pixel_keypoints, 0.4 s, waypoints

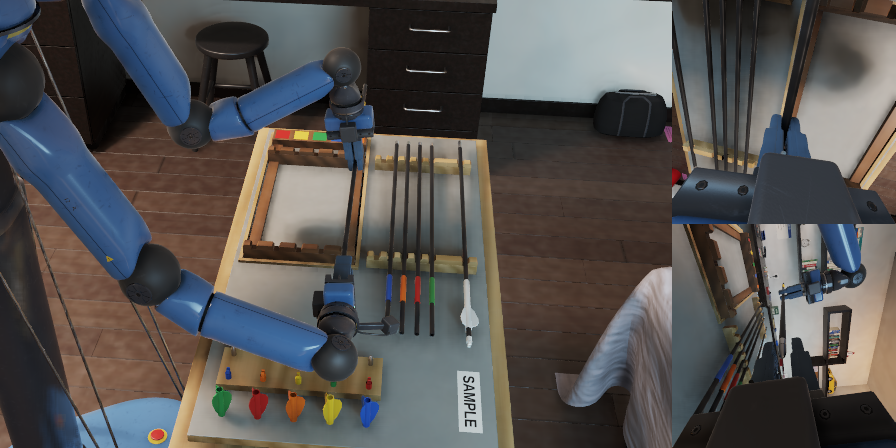R 14 79 1628, 8 -60 79, -6 -80 -60, 19. L 41 -128 1902, 13 79 60, -99 5 15, 8. Base. Camera 1229, 1 -79 -61

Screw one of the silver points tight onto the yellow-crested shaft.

R502633501515572497498556503 L511333500514408500523406500 B500500500
